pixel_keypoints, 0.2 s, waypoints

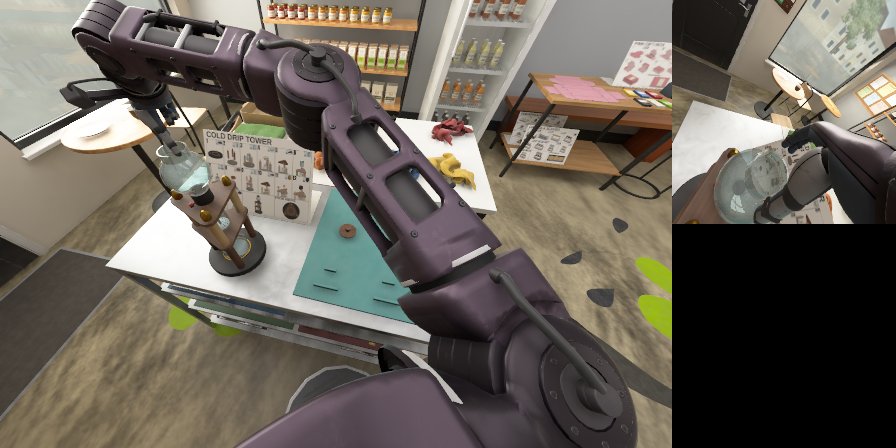R -340 -167 454, 1 61 79, -67 -58 46, 74, tips 12 -4 105, 19 82 105, 5 82 105, -9 34 52, -18 33 47. Base. Head -28 52. Camera 1506, 0 -62 -78

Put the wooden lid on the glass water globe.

R299256475350375488337352472t500511500i501488500m500488500r500499503l501500503 B500500500
